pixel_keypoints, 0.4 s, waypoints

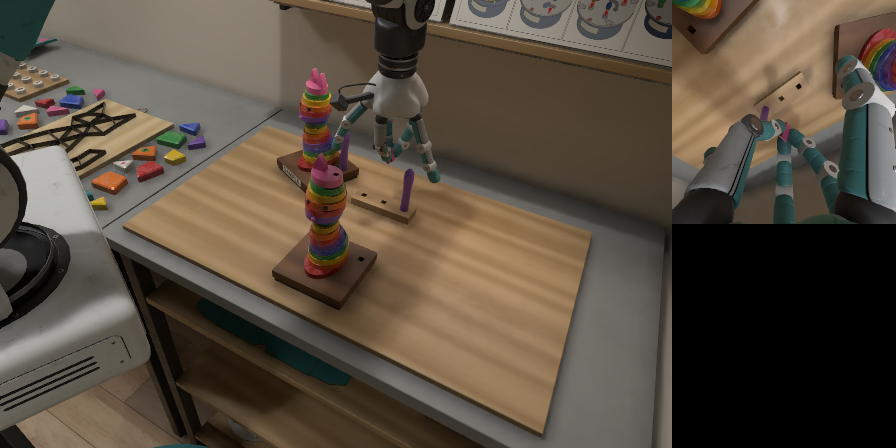R 94 -127 819, 1 72 69, 50 -60 62, 5, tips 0 -11 145, 90 -29 145, 6 9 146, -6 8 146, -94 -30 144. Base. Camera 570, 3 -76 -65

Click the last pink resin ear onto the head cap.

R560273477548381473559363486t500528476i499500501m484476478r516475478l496498497 B500500500
